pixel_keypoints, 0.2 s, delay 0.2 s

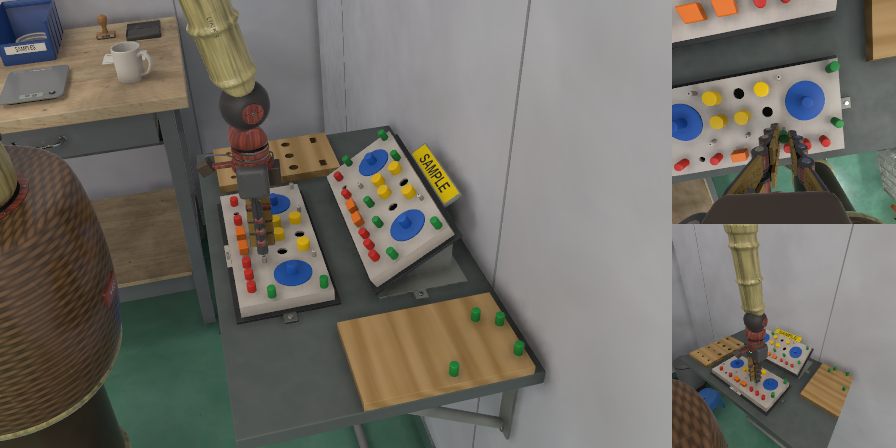R -137 31 1253, 4 81 59, 10 59 -80, 13. Base. Camera 848, -4 -80 -60

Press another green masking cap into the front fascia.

R419443501426519497426529505
